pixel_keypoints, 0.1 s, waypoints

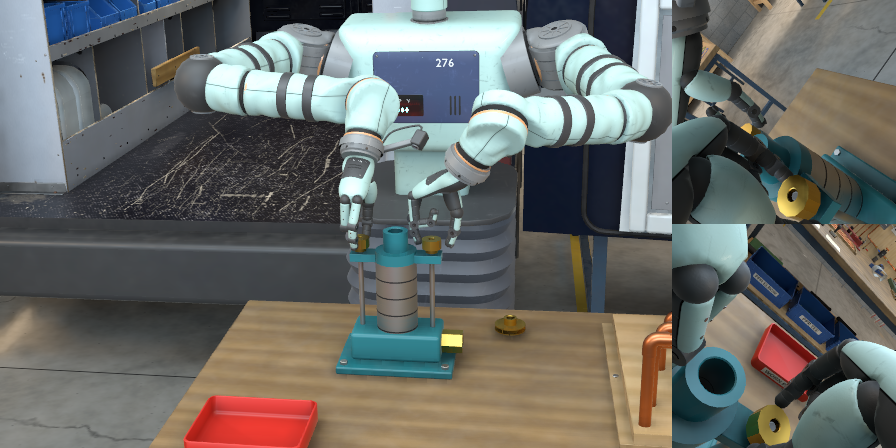R 35 19 1430, 5 94 33, -39 32 -86, 21, tips 13 17 104, 13 63 105, 6 37 60. L 139 21 1410, 5 94 33, 92 9 -38, 20, tips 13 -17 104, 13 -62 105, 6 -37 58. Base. Camera 673, -4 -95 -32

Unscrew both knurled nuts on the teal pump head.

R520398501532510499513524501t500500500i500499500m500499503 L595398500608523496583515504t500501500i500499500m500500503 B500500500
